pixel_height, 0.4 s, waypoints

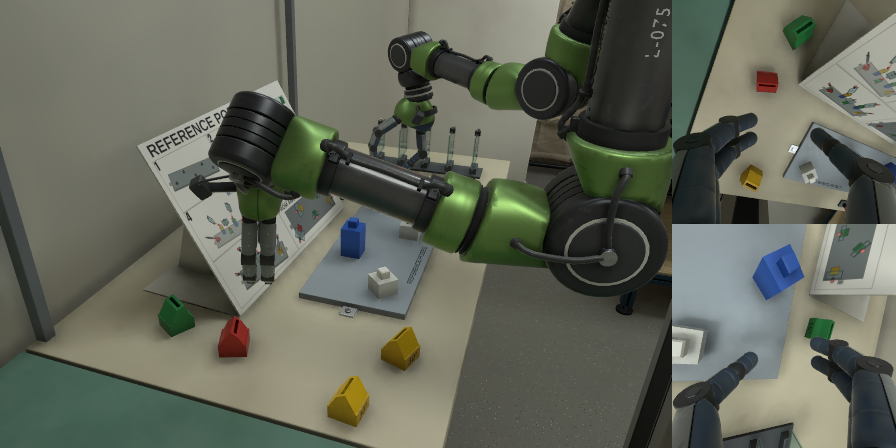R 119 469 1184, -45 88 -16, -89 -45 3, 57, tips 0 -37 145, 12 37 147, -12 37 147. L -102 399 664, -7 98 19, -2 -20 98, 58, tips 0 38 145, 12 -37 146, -12 -37 147. Base. Camera 550, 0 47 88, 100 0 0

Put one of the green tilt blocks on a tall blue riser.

R371158084481563510501t500500500i500499500m500500500 L261254151500501500501t500500500i500500500m500499499
